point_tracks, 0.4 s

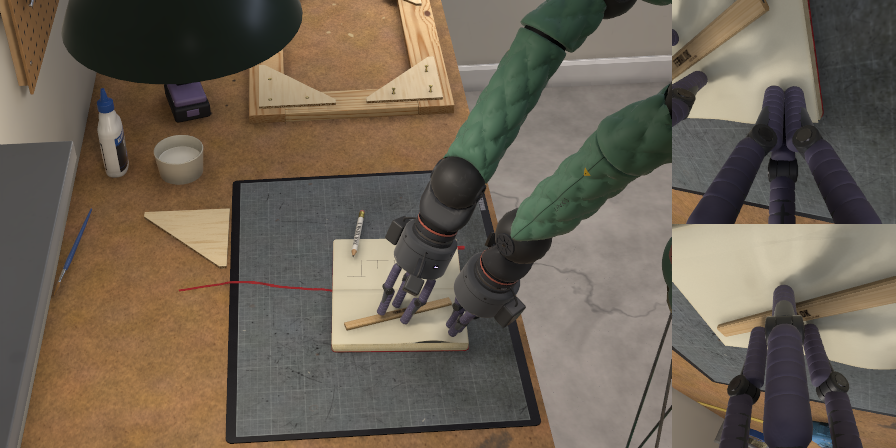R 94 130 1717, -33 78 53, 89 8 44, 33. L 182 156 1689, -30 57 76, 94 2 35, 2. Camera 1249, -2 -76 -65
0: (424.8, 247.2, 1.654)
1: (380.7, 306.0, 1.706)
2: (410.2, 307.8, 1.729)
10: (486.2, 283.2, 1.598)
11: (461.1, 325.1, 1.693)
12: (448.1, 325.2, 1.686)

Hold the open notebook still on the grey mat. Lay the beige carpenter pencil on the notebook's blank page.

0: (426.5, 232.4, 1.641)
1: (370.5, 291.5, 1.684)
2: (423.3, 294.7, 1.725)
10: (486.3, 282.5, 1.597)
11: (460.9, 324.6, 1.692)
12: (449.0, 324.8, 1.685)
